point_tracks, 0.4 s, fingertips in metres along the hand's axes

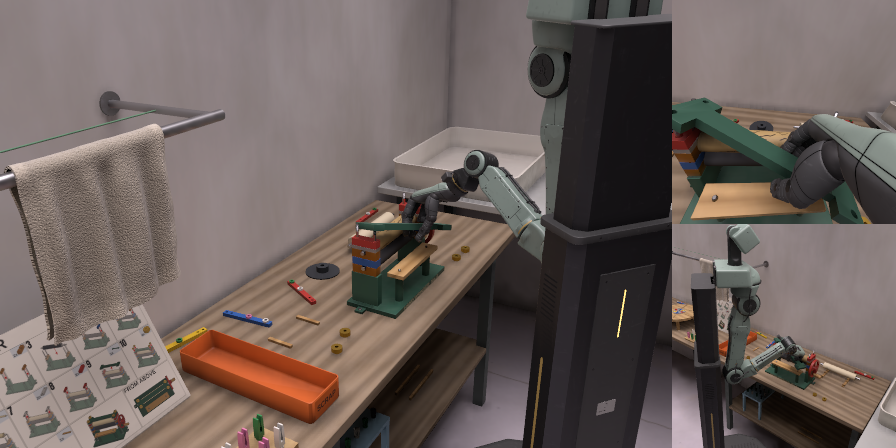R 218 25 1725, -31 94 12, -58 -29 76, 20, tips 19 37 149, 31 76 150, 9 75 150, -13 48 78. Base. Camera 866, -3 -92 -39
0: (428.2, 190.8, 1.710)
1: (418.8, 234.3, 1.710)
2: (409.0, 229.9, 1.740)
3 thumb: (0.019, 0.037, 0.149)
4 index: (0.031, 0.076, 0.150)
5 middle: (0.009, 0.075, 0.150)
6 ring: (-0.013, 0.048, 0.078)
base: (0.000, 0.000, 0.000)

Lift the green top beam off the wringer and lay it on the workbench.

0: (428.5, 191.8, 1.711)
1: (416.8, 234.3, 1.717)
2: (411.9, 232.1, 1.732)
3 thumb: (0.024, 0.071, 0.135)
4 index: (0.029, 0.058, 0.144)
5 middle: (0.007, 0.059, 0.143)
6 ring: (-0.013, 0.048, 0.074)
